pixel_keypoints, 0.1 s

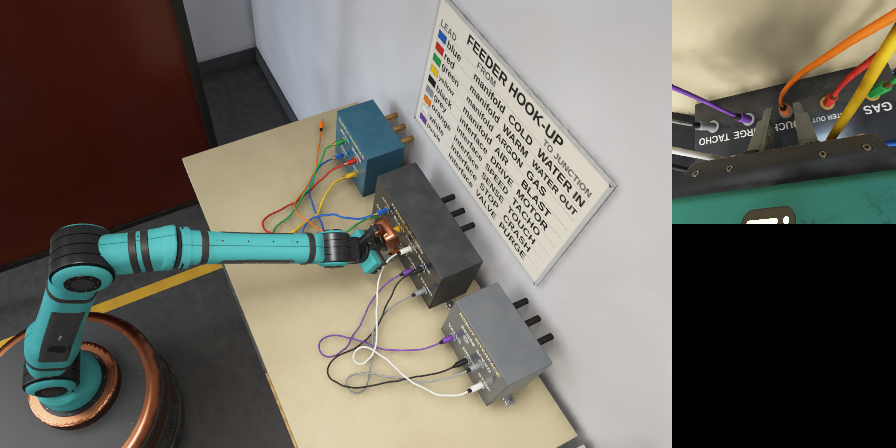R 143 79 1473, 67 9 74, -42 -78 47, 26. Camera 1352, 3 -53 -85

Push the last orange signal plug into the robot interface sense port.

R505536462539549465531529465
